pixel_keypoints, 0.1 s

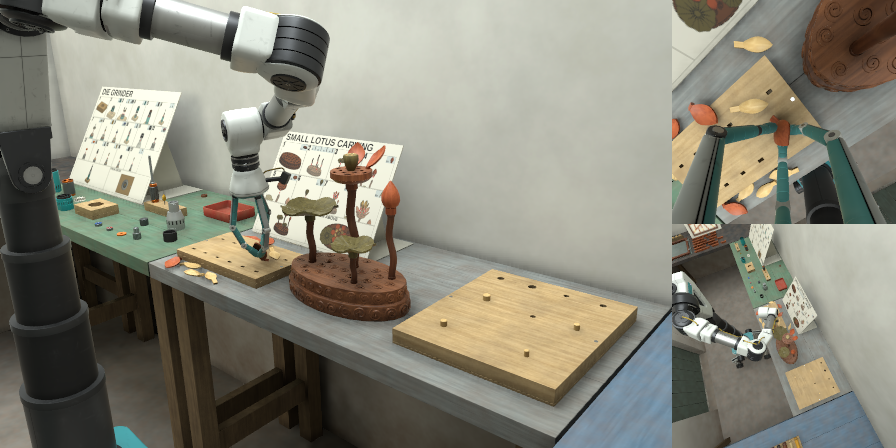R -178 65 1393, 8 92 38, -37 38 -85, 4, tips 0 -18 198, 5 1 199, -3 -1 199. Base. Camera 543, -4 -95 -31

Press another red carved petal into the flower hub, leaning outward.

R414457497424527500417536493t500510497i481491491m519491491 B500500500
